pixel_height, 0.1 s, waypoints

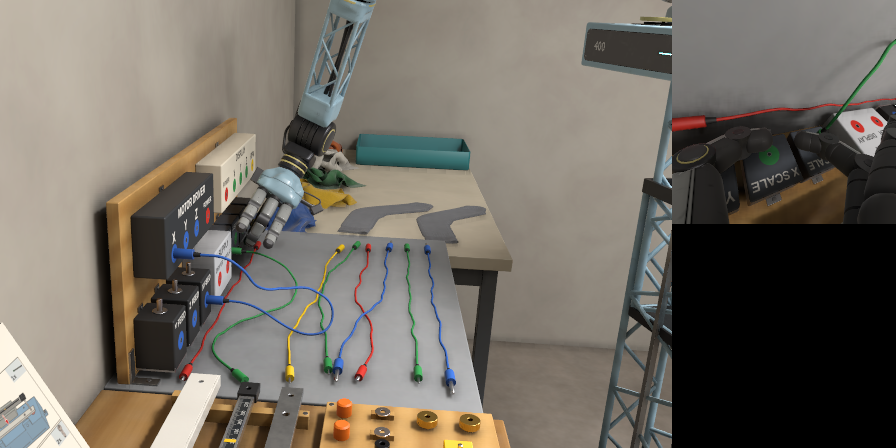R -165 487 1385, -45 79 -42, 17 -39 -91, 24, tips 0 -25 158, 30 123 158, 0 22 160, -30 125 157. Base. Camera 529, 1 30 95, 100 -4 0

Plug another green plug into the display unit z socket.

R248251024497504500499t500500500i500502498m500500500r500500500 B500500500
